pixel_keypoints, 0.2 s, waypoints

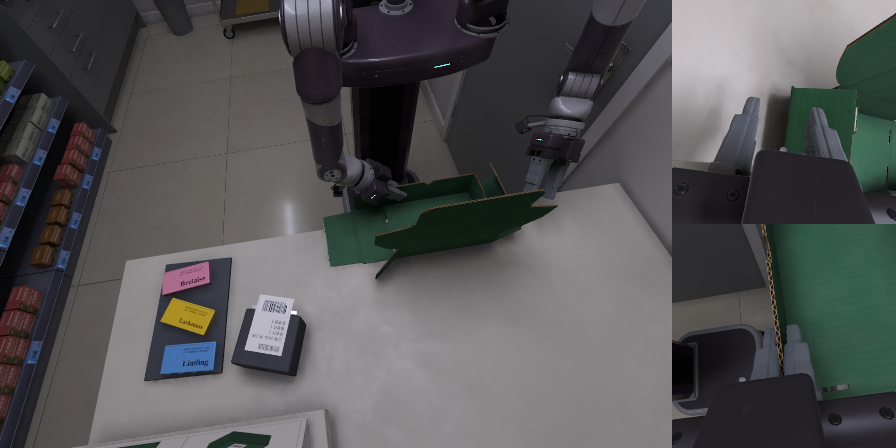R 160 -78 836, 77 23 59, 14 85 -51, 7. L 448 -71 723, -15 94 32, -95 -4 -31, 43. Base. Camera 1605, -9 -49 -87

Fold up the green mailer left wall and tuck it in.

R528431500560449498563457503 L717370504684450501709454507 B500500500
